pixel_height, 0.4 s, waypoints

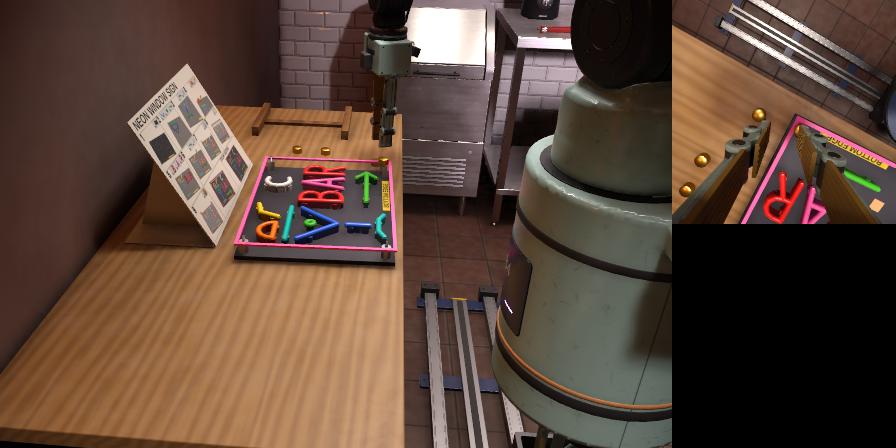R 127 586 1543, 0 100 0, 27 0 -96, 41. Base. Camera 694, 1 48 88, 100 -2 0

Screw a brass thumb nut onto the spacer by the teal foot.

R379129108501429500503 B500500500
